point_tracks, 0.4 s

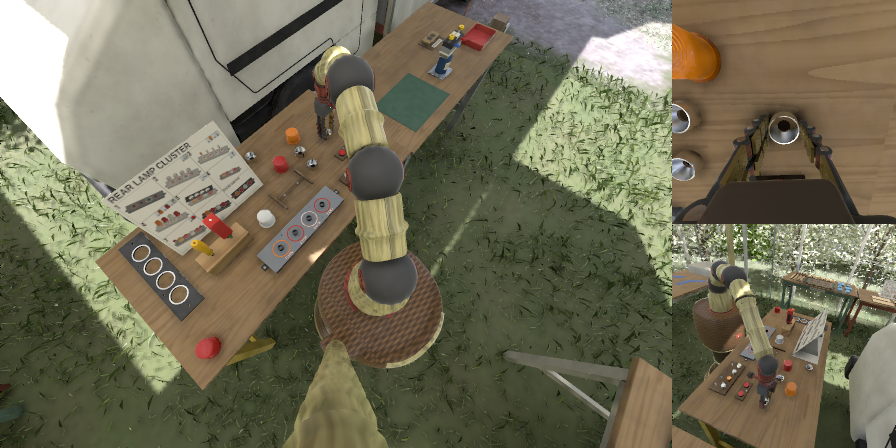R -43 -438 1126, 0 39 92, 63 -71 30, 48. Base. Camera 895, 0 -39 -92
0: (324.8, 109.2, 1.015)
1: (321.3, 134.6, 1.115)
2: (330.4, 126.1, 1.136)
base: (0.000, 0.000, 0.000)

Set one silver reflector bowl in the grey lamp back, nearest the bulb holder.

0: (324.7, 106.1, 0.998)
1: (321.3, 132.0, 1.099)
2: (330.2, 123.7, 1.119)
